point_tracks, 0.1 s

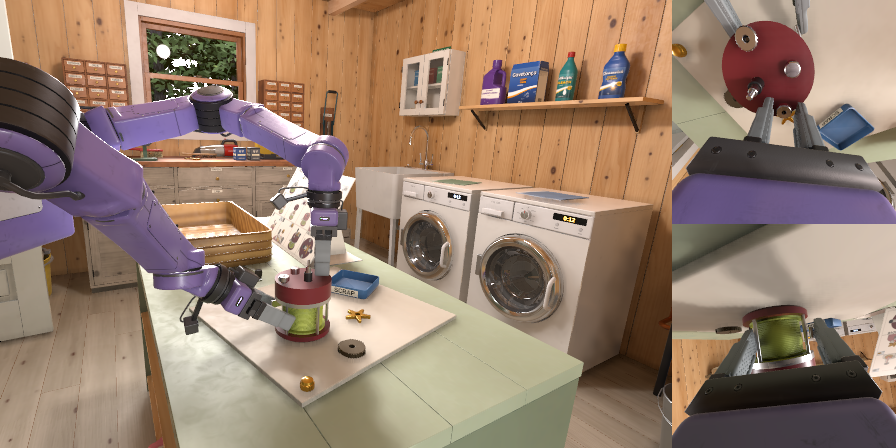R -115 171 741, 68 47 56, -53 -22 82, 80. L -29 84 762, -4 97 23, -7 -24 97, 31. Base. Camera 394, 4 -97 -23
0: (223.8, 287.5, 0.673)
1: (286.7, 321.6, 0.700)
2: (266.0, 300.8, 0.782)
10: (322.7, 205.9, 0.734)
11: (320.2, 260.5, 0.787)
12: (321.2, 269.2, 0.738)
base: (0.000, 0.000, 0.000)

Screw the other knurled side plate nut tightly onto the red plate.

0: (224.0, 287.5, 0.674)
1: (285.7, 320.5, 0.704)
2: (267.1, 301.7, 0.778)
10: (322.9, 205.9, 0.734)
11: (320.5, 260.5, 0.787)
12: (321.2, 269.2, 0.738)
